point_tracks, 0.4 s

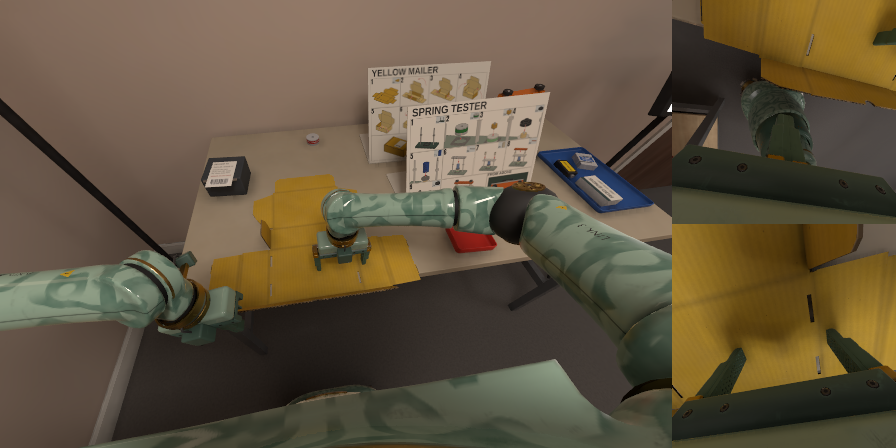R 14 101 638, 0 61 80, 99 -13 9, 107. L -190 193 466, 24 55 80, 96 -27 -10, 0. Base. Head -9 53. Camera 584, 0 -61 -80
0: (341.1, 235.6, 0.543)
1: (316.2, 265.0, 0.632)
2: (364.0, 258.1, 0.644)
10: (191.2, 306.9, 0.370)
11: (240.6, 322.8, 0.465)
12: (230.9, 325.2, 0.467)
base: (0.000, 0.000, 0.000)
head: (-0.150, 0.921)

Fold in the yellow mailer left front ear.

0: (340.1, 238.3, 0.550)
1: (316.7, 267.5, 0.640)
2: (364.2, 259.7, 0.650)
10: (202.3, 312.7, 0.401)
11: (246.4, 326.6, 0.496)
12: (237.2, 328.8, 0.498)
